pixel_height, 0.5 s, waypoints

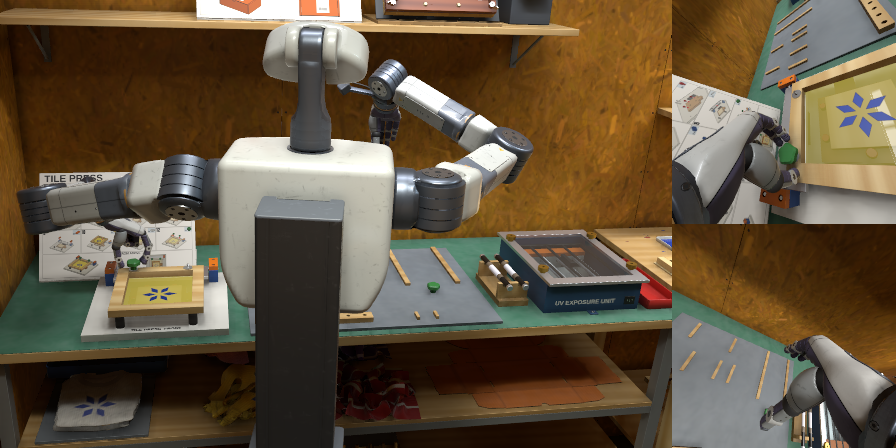R 119 463 1746, 0 100 0, 5 0 100, 96, tips 15 -12 123, 21 106 124, 4 106 125, -13 107 122, -28 104 102. L -505 771 1698, -1 100 -1, -80 -1 -60, 43, tips 15 -18 124, 23 -76 126, 6 -76 126, -10 -41 63, -21 -40 57. Base. Camera 869, 1 36 93, 100 -4 0

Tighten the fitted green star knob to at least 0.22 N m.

R376149405 L132259098501415500499t500500500i500499500m500499500r500501503l500500502 B500500500
